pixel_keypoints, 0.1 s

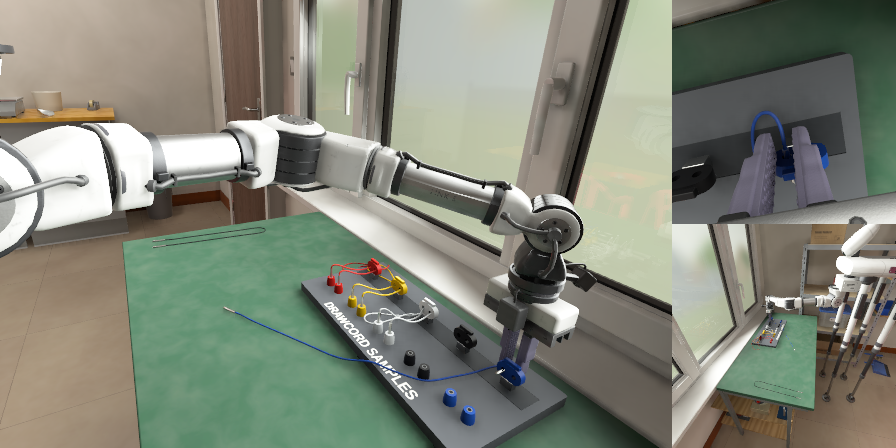R 268 207 579, -4 93 37, 48 34 -81, 15. Base. Camera 452, 3 -93 -37

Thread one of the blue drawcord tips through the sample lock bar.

R693600500 B500500500
